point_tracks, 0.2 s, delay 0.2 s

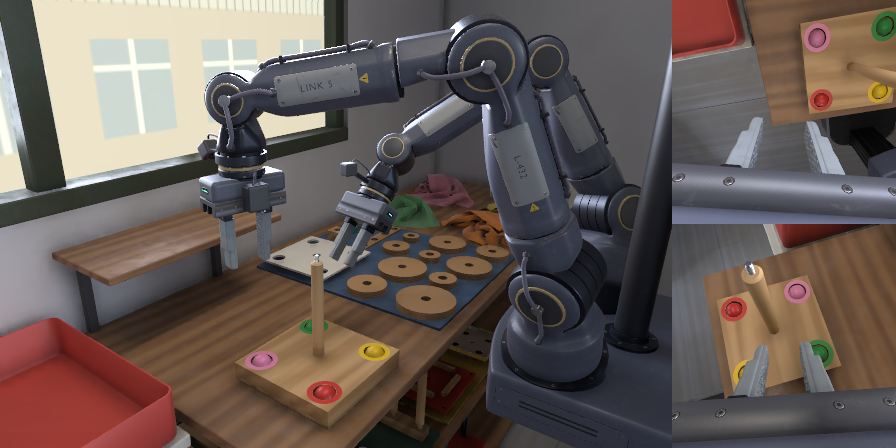R 14 62 966, -46 88 -11, -65 -25 72, 32. L -128 45 741, 1 94 33, 79 -21 58, 43. Base. Camera 591, 0 -94 -34
0: (371.0, 200.3, 0.979)
1: (351.4, 259.9, 0.948)
2: (333.5, 251.7, 0.985)
10: (241.5, 173.4, 0.702)
11: (265.6, 248.8, 0.760)
12: (227.5, 259.3, 0.723)
base: (0.000, 0.000, 0.000)

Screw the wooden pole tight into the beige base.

0: (371.8, 198.4, 1.072)
1: (362.9, 255.9, 1.055)
2: (344.9, 249.2, 1.089)
10: (274.7, 170.0, 0.751)
11: (296.0, 241.3, 0.807)
12: (260.1, 249.9, 0.775)
